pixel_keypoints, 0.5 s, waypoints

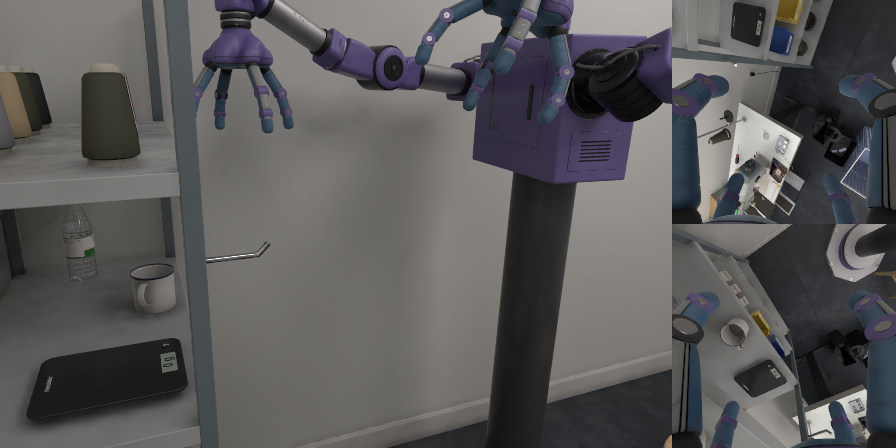R -193 -206 1047, 2 97 23, 58 18 -79, 195, tips 0 -110 179, 109 0 179, 0 109 179, -109 0 179. L 218 -205 746, -45 89 1, 5 1 100, 176, tips 0 98 179, 98 0 179, 0 -98 179, -98 0 179. Camera 474, 0 -96 -28

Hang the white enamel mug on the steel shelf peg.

R407175479386284463438250457 L639225465584325488601348544t500488500i479500500m500521500r521500500
